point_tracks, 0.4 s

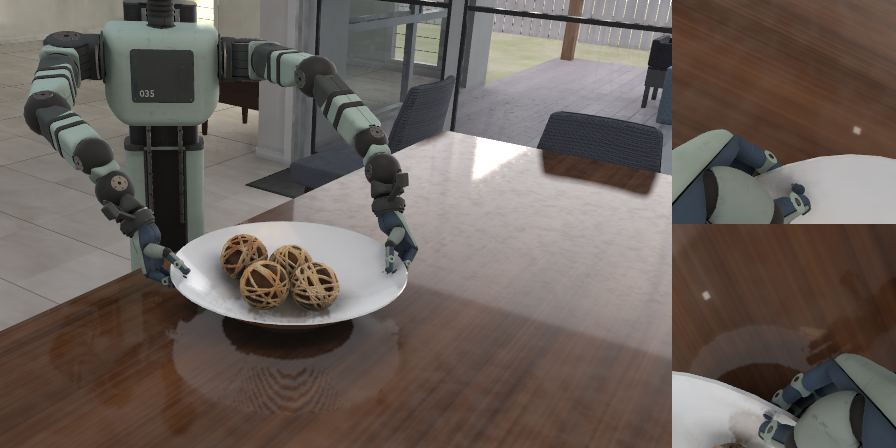R -272 89 1333, 90 34 -27, -24 91 34, 3, tips 12 33 103, 18 46 104, 5 51 105, -10 52 101. L 104 85 1392, -37 77 -52, -72 -59 -36, 0, tips 14 -34 103, 17 -46 105, 4 -44 105, -11 -42 103. Camera 669, 5 -93 -37
0: (127.2, 249.3, 1.365)
1: (183.8, 267.3, 1.329)
2: (181.6, 278.4, 1.337)
3: (0.012, 0.033, 0.103)
4: (0.018, 0.046, 0.104)
5: (0.005, 0.051, 0.105)
6: (-0.010, 0.052, 0.101)
10: (411.1, 219.3, 1.455)
11: (387.0, 265.6, 1.389)
12: (394.4, 271.7, 1.396)
13: (0.014, -0.034, 0.103)
14: (0.017, -0.046, 0.105)
15: (0.004, -0.044, 0.105)
16: (-0.011, -0.042, 0.103)

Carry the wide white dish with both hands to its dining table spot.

0: (127.4, 248.6, 1.365)
1: (183.9, 266.4, 1.328)
2: (182.1, 276.3, 1.335)
3: (0.020, 0.068, 0.080)
4: (0.016, 0.025, 0.093)
5: (0.004, 0.037, 0.098)
6: (-0.010, 0.047, 0.100)
10: (411.4, 217.6, 1.455)
11: (387.3, 263.9, 1.389)
12: (394.8, 270.0, 1.396)
13: (0.018, -0.070, 0.079)
14: (0.015, -0.021, 0.091)
15: (0.004, -0.031, 0.097)
16: (-0.009, -0.035, 0.099)
